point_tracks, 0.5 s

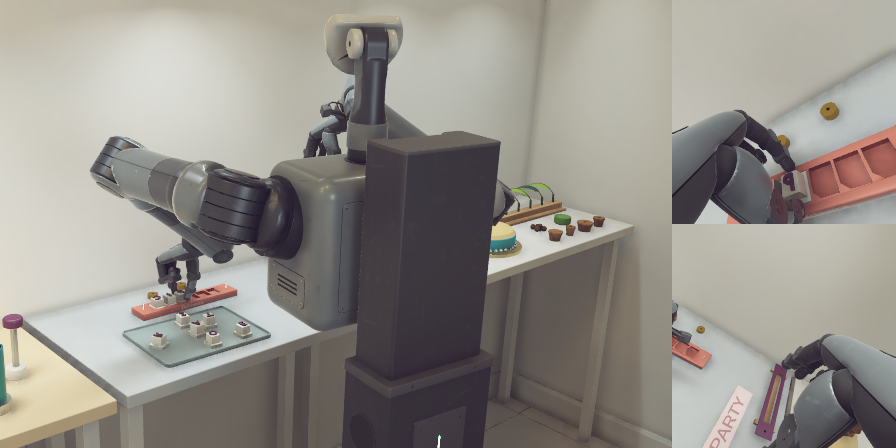R -27 -118 1891, -4 96 29, -57 -26 78, 96, tips 17 -13 122, 29 106 124, 6 107 125, -18 107 121. L -352 151 1940, -7 95 30, 84 22 -49, 17, tips 17 -22 123, 25 -67 125, 6 -45 64, -13 -42 57. Base. Camera 763, 4 -96 -29
0: (325.0, 114.6, 1.856)
1: (338.1, 174.9, 1.846)
2: (308.3, 163.6, 1.936)
3: (0.017, -0.013, 0.122)
4: (0.029, 0.106, 0.124)
5: (0.006, 0.107, 0.125)
6: (-0.018, 0.107, 0.121)
10: (179.0, 239.9, 1.904)
11: (184.2, 292.6, 1.931)
12: (171.7, 288.4, 1.949)
13: (0.017, -0.022, 0.123)
14: (0.025, -0.067, 0.125)
15: (0.006, -0.045, 0.064)
16: (-0.013, -0.042, 0.057)
base: (0.000, 0.000, 0.000)

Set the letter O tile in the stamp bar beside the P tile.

0: (324.9, 114.6, 1.856)
1: (338.1, 174.9, 1.846)
2: (308.2, 163.5, 1.936)
10: (182.1, 218.2, 1.864)
11: (186.4, 274.0, 1.881)
12: (176.2, 266.4, 1.920)
13: (0.017, -0.013, 0.123)
14: (0.026, -0.079, 0.125)
15: (0.006, -0.044, 0.075)
16: (-0.013, -0.040, 0.066)
